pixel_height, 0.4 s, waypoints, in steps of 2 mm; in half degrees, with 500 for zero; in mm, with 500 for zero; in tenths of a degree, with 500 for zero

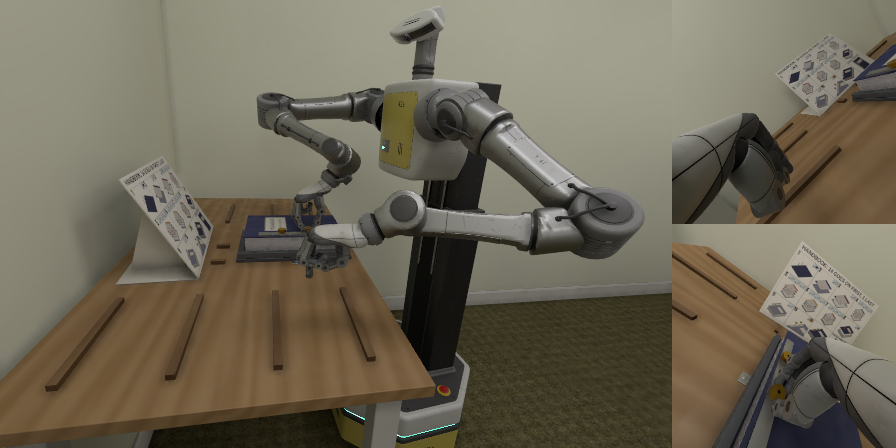R -68 332 976, 1 100 -1, -99 1 -12, 15, tips 16 33 134, 26 67 136, 7 63 135, -11 45 65. L -35 317 628, -38 93 2, 93 38 -6, 0, tips 22 -47 87, 19 -52 134, 6 -47 80, -11 -43 72. Base. Camera 1180, 2 31 95, 100 -6 0

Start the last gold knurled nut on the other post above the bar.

R308225424501555500485t500503500i499495499m499500500r500500500 L310272431t500500500i500500500m500501501r500500500 B500500500
